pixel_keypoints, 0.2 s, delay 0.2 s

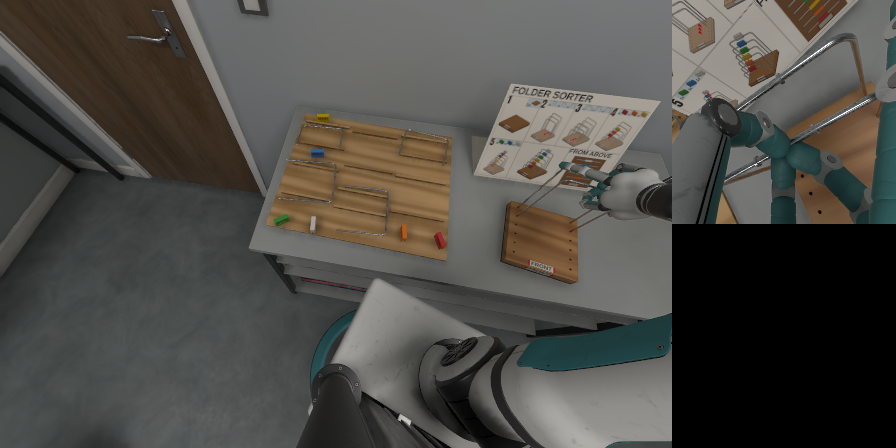R 621 -84 647, 21 -26 94, -27 91 31, 1, tips 0 -7 132, 99 -32 140, 5 7 133, -6 7 133, -90 -29 145. Base. Camera 765, 0 -43 -90

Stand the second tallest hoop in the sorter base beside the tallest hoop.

R792463532757440521750456526t500516487i500500500m489485484r511485483l499500499 B500500500
